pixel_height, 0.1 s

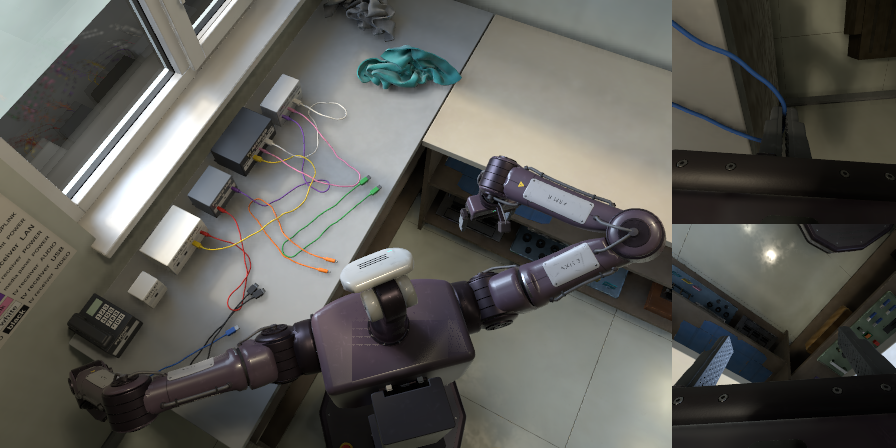R 279 1328 619, 0 100 0, -97 0 -23, 110. L -712 1543 201, 0 100 0, -63 0 -77, 3. Base. Camera 1561, -8 90 42, 100 8 0

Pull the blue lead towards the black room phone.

R484220234 L126402015500500499515 B500500500
